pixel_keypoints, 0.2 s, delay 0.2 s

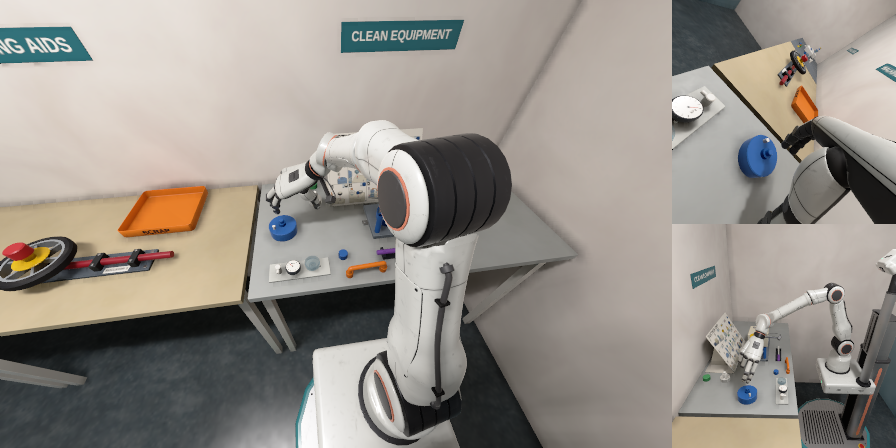R -143 -64 819, -2 39 92, -100 6 -5, 123, tips 21 -6 177, 34 138 178, 9 139 178, -14 57 94, -30 55 85. Base. Camera 691, 0 -68 -74

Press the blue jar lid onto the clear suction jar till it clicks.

R439466537463485536428491529i500500500m500500500r500500500l500500500 B500500500
